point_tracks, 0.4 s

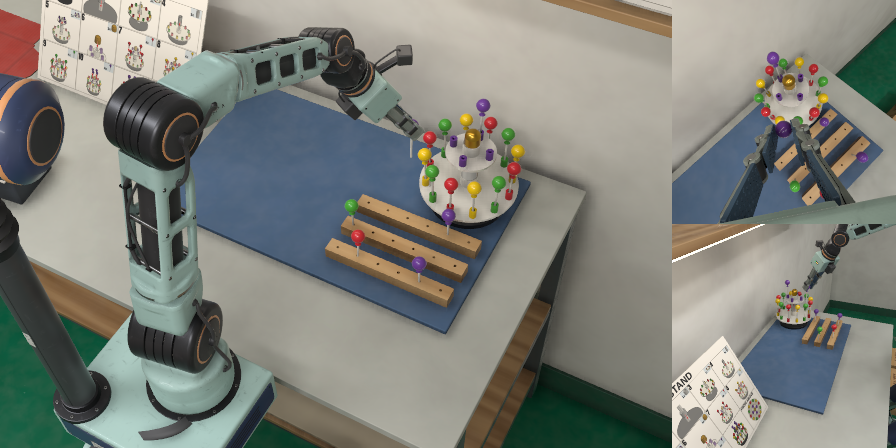R 122 -171 1597, 49 30 82, 51 66 -55, 24. Base. Camera 1421, -6 -62 -78
0: (374.1, 94.1, 1.499)
1: (399.1, 115.3, 1.609)
2: (413.3, 130.6, 1.585)
base: (0.000, 0.000, 0.000)

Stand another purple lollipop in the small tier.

0: (418.3, 67.1, 1.495)
1: (435.1, 88.2, 1.609)
2: (451.6, 99.4, 1.590)
